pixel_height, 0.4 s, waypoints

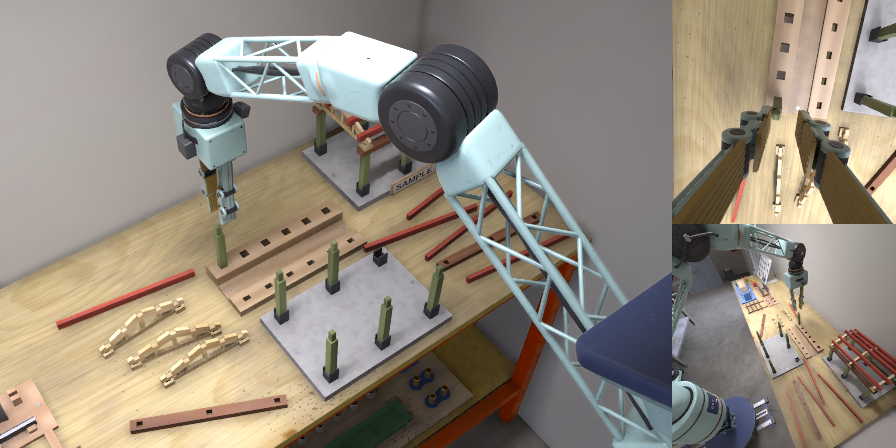R -194 1176 1081, 2 100 -1, 60 -2 -80, 32. Base. Camera 1379, 2 75 66, 100 -3 0

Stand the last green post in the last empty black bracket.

R217231121501500502500 B500500500
